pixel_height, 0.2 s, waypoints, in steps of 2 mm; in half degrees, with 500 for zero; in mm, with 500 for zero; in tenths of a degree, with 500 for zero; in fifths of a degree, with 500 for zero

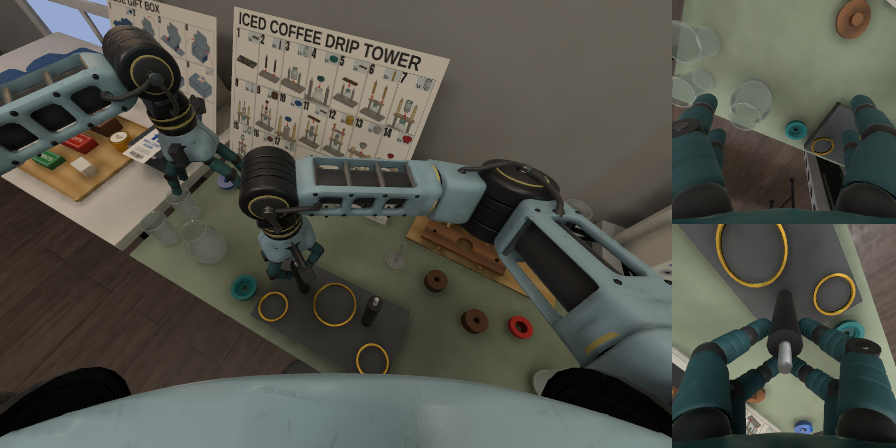R -77 460 203, 0 100 0, -87 0 -49, 21, tips 19 -17 131, 19 19 131, -19 7 127, -19 -6 127. L -239 394 340, 0 100 0, 100 0 0, 112, tips 19 66 131, 19 -66 131, -19 -66 131, -19 66 131. Base. Head 0 58. Camera 1335, 0 85 53, 100 0 0

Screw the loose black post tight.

R291263437500454500507t500495500i500504500m500506501r500493501 L212181470500500500500 B500500500 E499499
